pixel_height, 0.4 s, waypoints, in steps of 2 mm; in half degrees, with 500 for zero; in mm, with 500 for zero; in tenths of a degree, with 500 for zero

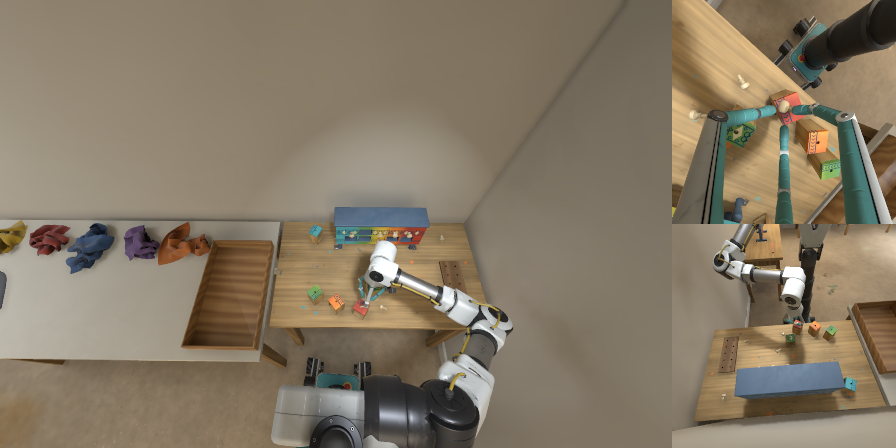R 126 1098 339, -12 97 -23, -98 -15 -14, 29, tips 0 -21 200, 18 10 200, -18 11 199. Base. Camera 2040, 0 84 55, 100 0 0

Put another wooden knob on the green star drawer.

R365304453503501488501t500501499i500500500m500500500 B500500500
